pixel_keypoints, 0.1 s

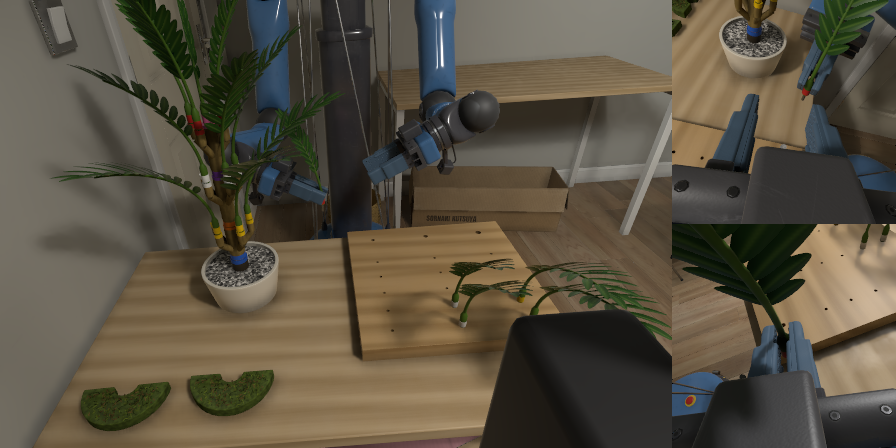R -34 -62 862, 92 39 5, -19 55 -81, 10. L 73 -107 798, -87 46 18, -12 -55 83, 44. Base. Camera 1264, -6 -84 -55

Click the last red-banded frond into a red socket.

R422400491475437469470444479 L595379504539425477548439497 B500500500
